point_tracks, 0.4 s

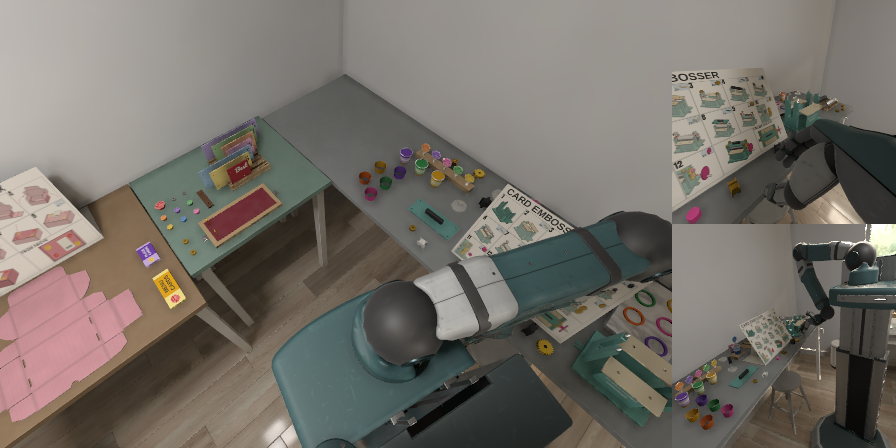R 419 244 853, 27 -7 96, 91 33 -23, 33, tips 15 23 124, 24 71 126, 6 71 125. Base. Head -28 58. Camera 1865, 0 -53 -85
0: (498.8, 330.1, 0.738)
1: (478.8, 308.6, 0.859)
2: (498.8, 316.3, 0.847)
3: (0.015, 0.023, 0.124)
4: (0.024, 0.071, 0.126)
5: (0.006, 0.071, 0.125)
base: (0.000, 0.000, 0.000)
head: (-0.489, 1.014)

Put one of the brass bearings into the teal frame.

0: (498.0, 329.1, 0.739)
1: (478.0, 307.8, 0.860)
2: (498.1, 315.5, 0.847)
base: (0.085, -0.006, -0.143)
